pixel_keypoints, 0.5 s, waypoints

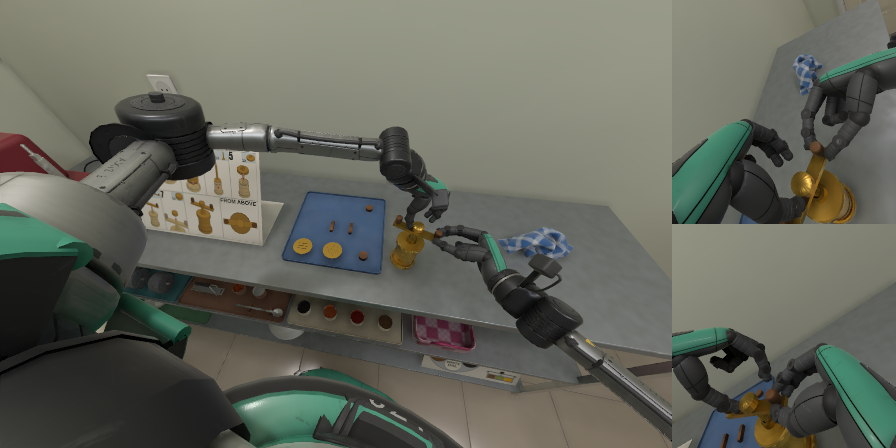R 239 31 511, -75 -23 62, 61 -61 50, 11, tips 14 33 125, 24 58 125, 7 60 126, -10 43 55, -22 42 51. L 203 -12 529, 3 65 76, -92 32 -24, 42, tips 15 -14 124, 24 -71 126, 6 -71 125, -10 -40 66, -21 -39 60. Base. Head 23 46. Camera 561, -2 -65 -76

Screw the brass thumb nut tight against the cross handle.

R667543499602523505605514493t503515495i499493498m499491496r500500500l500500500 L602424482575492486595482484t502493500i500500500m500500500r500500500l500500500 B500500500
